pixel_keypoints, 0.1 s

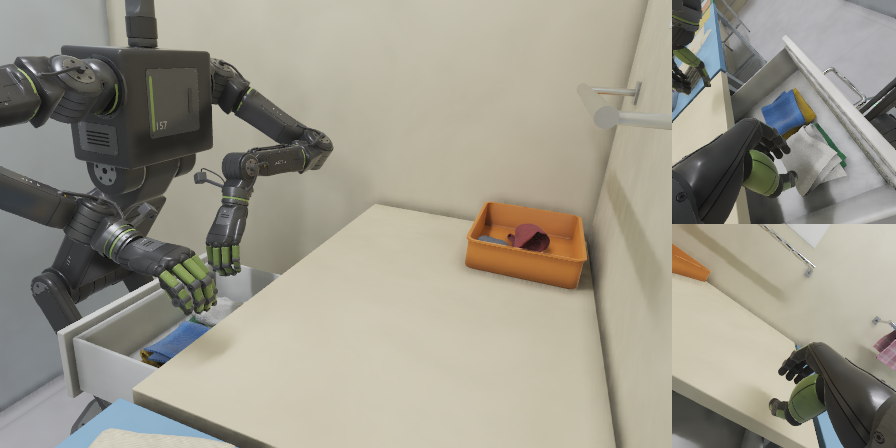R -227 130 787, 44 88 17, 82 -31 -48, 36, tips 15 21 124, 21 72 126, 4 72 125, -12 72 121, -28 75 109. L -246 92 1094, 7 85 52, 33 -51 79, 26, tips 15 -27 125, 21 -67 125, 4 -68 125, -13 -67 121, -28 -69 110. Base. Camera 1293, 5 -94 -34

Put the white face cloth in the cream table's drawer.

R325521500t500500500i500500500m500500500r500500500l500500500 L372510506390566506380584507t500500500i500500500m501500500r500500500l500500500 B500500500
